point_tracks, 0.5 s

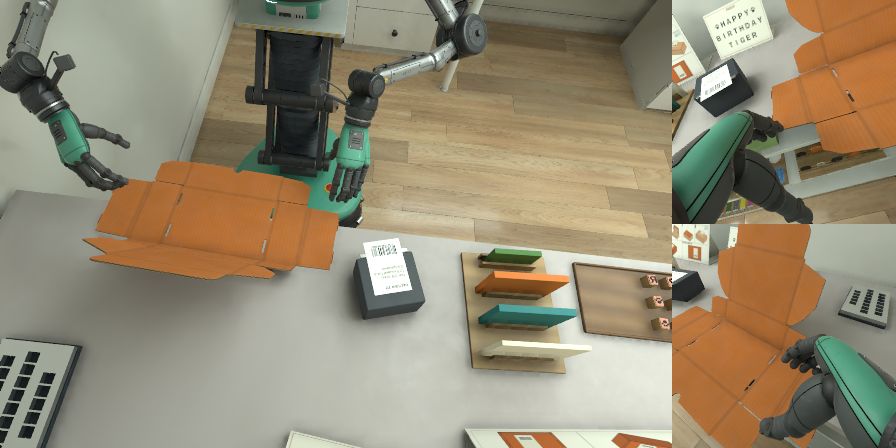R -445 -129 841, 52 28 81, 13 91 -40, 76, tips 15 1 124, 21 92 125, 4 92 125, -13 93 121, -27 92 108. L -6 -113 957, -32 47 82, -6 -88 48, 96, tips 15 12 123, 21 -106 124, 4 -107 125, -12 -107 122, -28 -104 102. Base. Camera 1689, 6 -45 -89
0: (59.4, 134.8, 0.744)
1: (122.7, 142.2, 0.861)
2: (119.1, 181.2, 0.822)
3: (0.015, 0.001, 0.124)
4: (0.021, 0.092, 0.125)
5: (0.004, 0.092, 0.125)
6: (-0.013, 0.093, 0.121)
7: (-0.027, 0.092, 0.108)
10: (350.2, 142.9, 0.858)
11: (331.2, 155.5, 0.984)
12: (333.9, 195.7, 0.929)
13: (0.015, 0.012, 0.123)
14: (0.021, -0.106, 0.124)
15: (0.004, -0.107, 0.125)
16: (-0.012, -0.107, 0.122)
17: (-0.028, -0.104, 0.102)
base: (0.000, 0.000, 0.000)

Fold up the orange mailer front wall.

0: (59.3, 137.6, 0.744)
1: (122.6, 144.3, 0.861)
2: (119.1, 183.5, 0.823)
5: (0.004, 0.093, 0.125)
6: (-0.012, 0.093, 0.121)
7: (-0.027, 0.094, 0.108)
10: (350.1, 145.2, 0.857)
11: (331.2, 157.0, 0.984)
12: (333.9, 197.6, 0.930)
15: (0.004, -0.106, 0.125)
base: (0.002, 0.000, -0.001)
